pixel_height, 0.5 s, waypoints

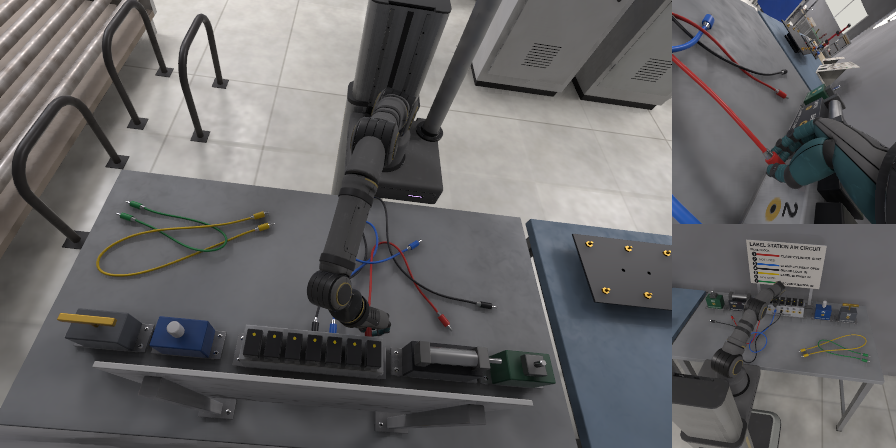R 158 769 196, -1 99 -12, 100 0 -9, 10, tips 15 28 104, 22 50 106, 8 51 106. Base. Camera 825, 9 85 52, 99 -11 0

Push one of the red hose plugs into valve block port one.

R367333055499500500490t502528487i495485494m496485493 B500500500
